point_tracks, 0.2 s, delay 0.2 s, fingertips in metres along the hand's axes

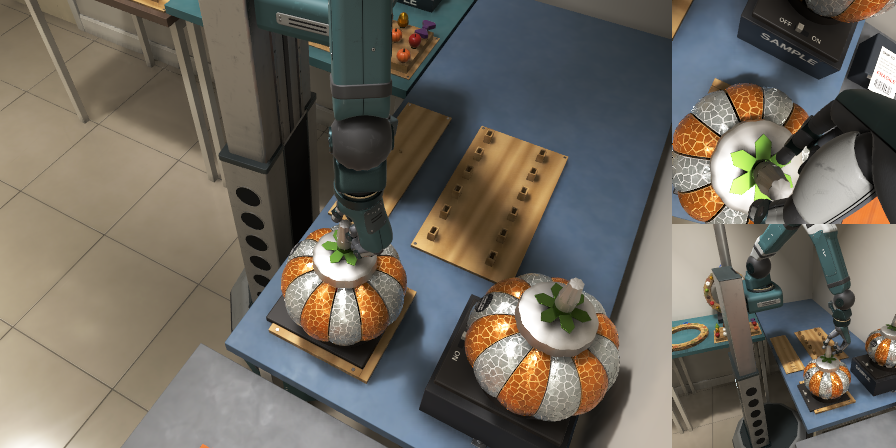R 18 12 907, -40 13 91, 54 84 12, 23, tips 15 20 124, 15 73 125, 6 43 74. Base. Camera 978, 0 -61 -79
0: (384.4, 220.7, 0.798)
1: (339.2, 219.4, 0.904)
2: (354.3, 242.8, 0.909)
3 thumb: (0.015, 0.020, 0.124)
4 index: (0.015, 0.073, 0.125)
5 middle: (0.006, 0.043, 0.074)
base: (0.000, 0.000, 0.000)

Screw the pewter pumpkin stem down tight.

0: (399.4, 185.6, 0.835)
1: (336.0, 224.7, 0.897)
2: (358.1, 233.5, 0.919)
5 middle: (0.006, 0.043, 0.075)
